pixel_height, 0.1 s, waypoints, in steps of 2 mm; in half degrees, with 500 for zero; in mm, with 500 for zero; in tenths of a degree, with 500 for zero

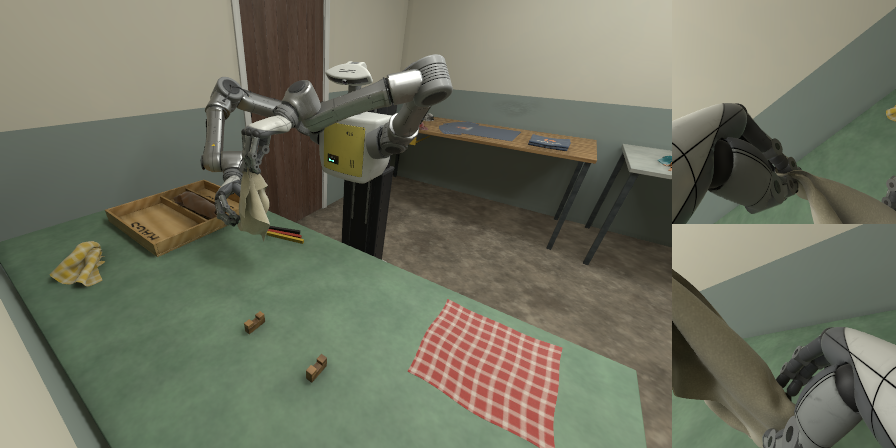R -266 438 812, 65 56 -52, -60 -5 -80, 45, tips 14 21 134, 25 82 136, 6 82 135, -12 83 131. L -211 268 755, -22 94 -26, 62 34 71, 0, tips 18 -48 133, 28 -57 137, 6 -46 133, -11 -52 132. Base. Camera 1410, 1 50 87, 100 -3 0

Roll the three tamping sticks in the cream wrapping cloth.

R244214485500500501494t500503500i500495500m500495500r500495500 L251167571501500499500t500491496i495513495m500499500 B500500500
